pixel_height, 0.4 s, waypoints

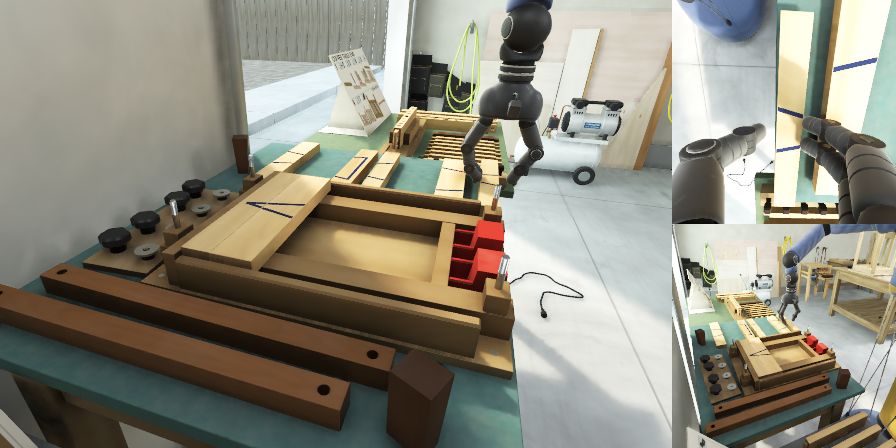R 327 272 750, 0 100 0, -94 0 35, 45, tips 0 -35 177, 15 33 178, -15 33 178. Base. Camera 310, 0 46 89, 100 -1 0

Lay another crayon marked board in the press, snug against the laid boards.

R490173034500500500499t500500500i500500500m500500500
